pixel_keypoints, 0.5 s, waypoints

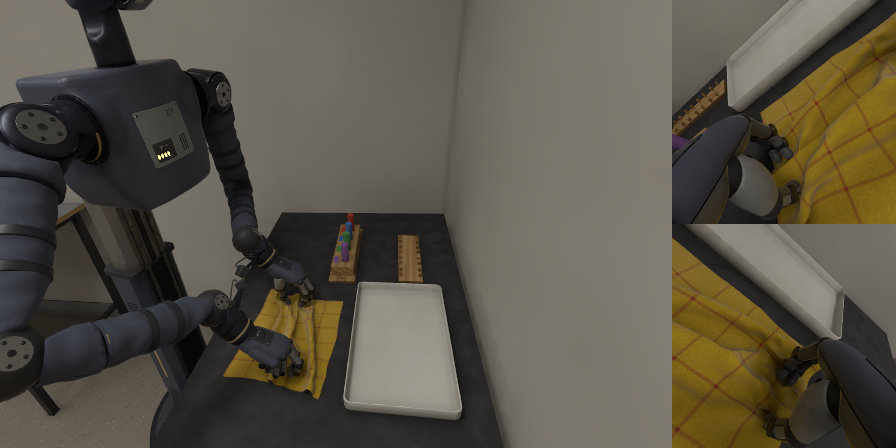R -126 326 790, 7 86 50, 99 0 -14, 41, tips 15 18 124, 23 74 125, 6 75 124, -9 40 59, -21 40 54. L -115 215 980, 8 86 50, -99 0 15, 26, tips 16 -29 123, 23 -68 124, 6 -73 124, -10 -41 58, -21 -41 53. Camera 685, -7 -86 -50

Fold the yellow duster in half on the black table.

R435659501432714500455716501t500501500i501499500m500499501r499501504l500500503 L452563500449613501468614500t500503501i501500501m500501500r499500504l500501503
